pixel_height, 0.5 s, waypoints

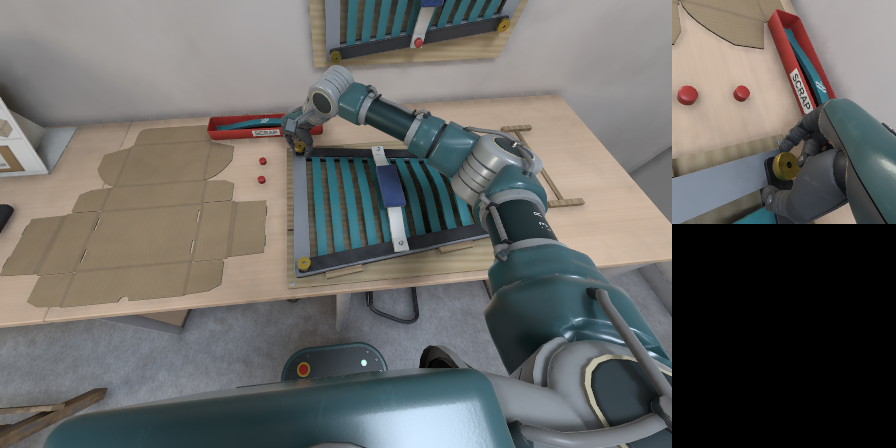R -99 492 512, 0 100 -1, -77 0 63, 23, tips 14 20 124, 15 73 125, 6 43 74, -10 40 66, -21 39 59. Base. Head -6 60. Camera 534, 0 87 49, 100 0 0

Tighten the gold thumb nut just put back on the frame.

R300138041500501500500t500500500i501499500m500500500r500500500l500500499 B500500499
